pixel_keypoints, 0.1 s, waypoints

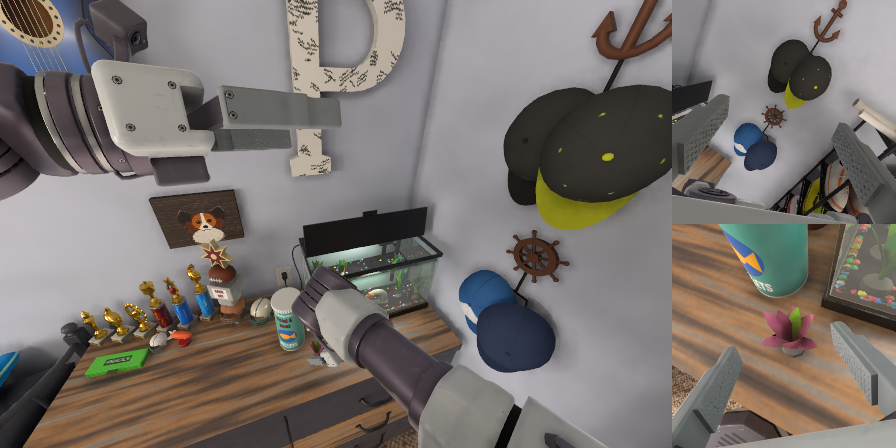R -50 416 750, -53 47 71, 59 -39 70, 89. L -39 -100 236, 84 -20 51, 54 13 -83, 104. Camera 829, 0 -87 -49

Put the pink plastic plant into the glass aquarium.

R496681550468702552487669538 L321355502
